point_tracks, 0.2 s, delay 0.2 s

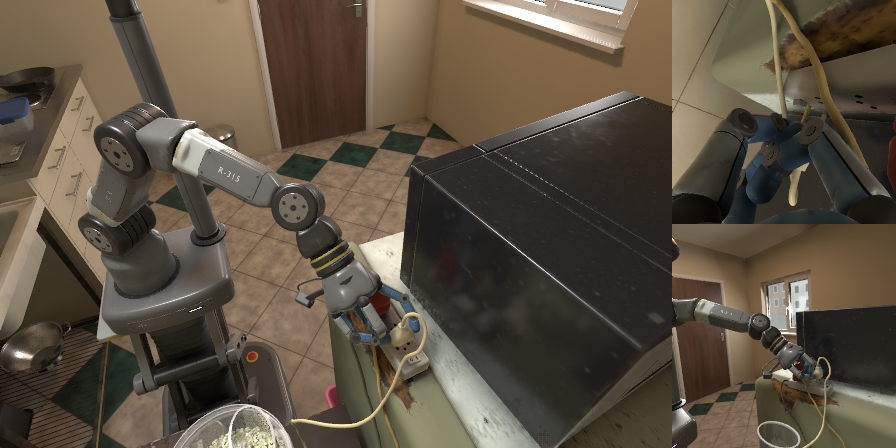R 69 169 529, 53 85 3, 83 -52 20, 28, tips 0 6 113, -18 0 76, 0 47 125, 11 0 96. Camera 537, -5 -74 -67
0: (339.4, 270.9, 0.526)
1: (370.5, 352.7, 0.524)
2: (397.6, 333.0, 0.534)
3: (0.000, 0.006, 0.113)
4: (-0.018, 0.000, 0.076)
5: (0.000, 0.047, 0.125)
6: (0.011, 0.000, 0.096)

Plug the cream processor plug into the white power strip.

0: (340.8, 270.7, 0.530)
1: (375.9, 348.9, 0.529)
2: (394.4, 335.6, 0.536)
3: (0.000, 0.017, 0.101)
4: (-0.017, 0.000, 0.080)
5: (0.000, 0.029, 0.122)
6: (0.018, 0.000, 0.082)
